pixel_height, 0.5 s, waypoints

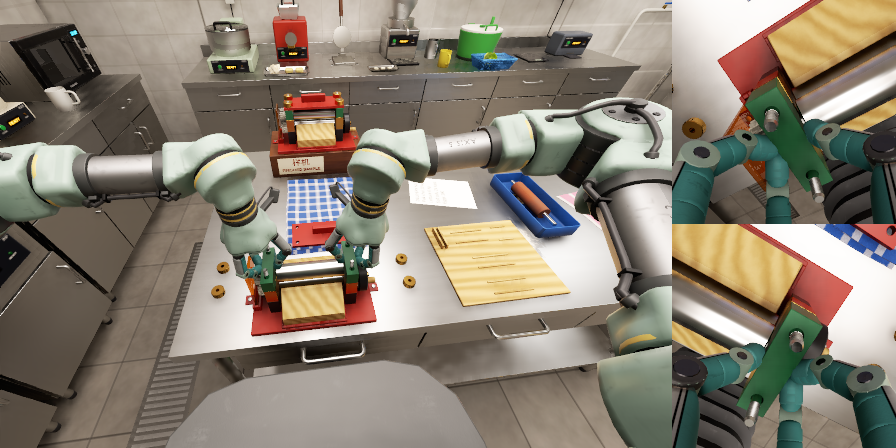R 36 442 345, -11 99 6, 99 11 10, 16, tips 0 -24 147, 6 10 142, -7 10 142. L -146 441 324, 5 100 5, 99 -6 12, 16, tips 0 24 146, 6 -10 141, -6 -10 141. Base. Head -7 45. Camera 570, 0 71 71, 100 0 0

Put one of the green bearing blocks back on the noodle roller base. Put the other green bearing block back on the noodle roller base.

R352256129500500500506t500496500i503502500m496502500 L262264130500500500506t500504500i503498500m497498500 B500500500
